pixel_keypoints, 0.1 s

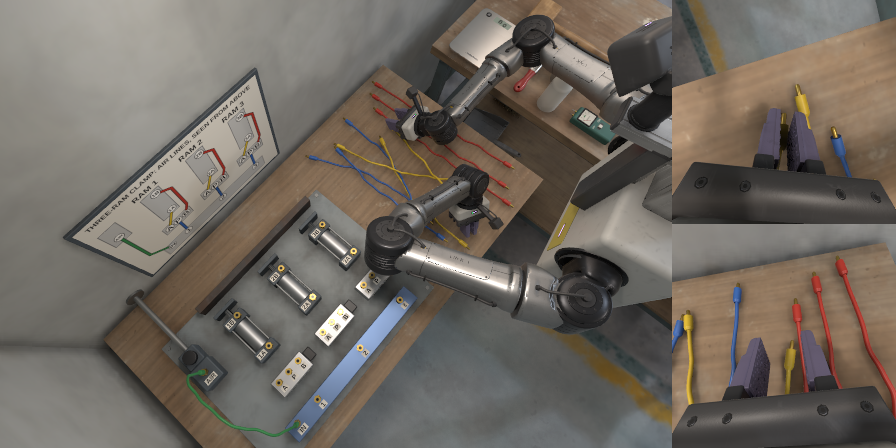R 182 -322 1272, -63 -32 70, 63 -73 24, 35. L 379 15 1184, 19 73 66, -93 34 -11, 12. Base. Camera 1170, 0 -31 -95

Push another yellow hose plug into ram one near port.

R588351500552352500563334500 L631458500627508500633504499 B500500500
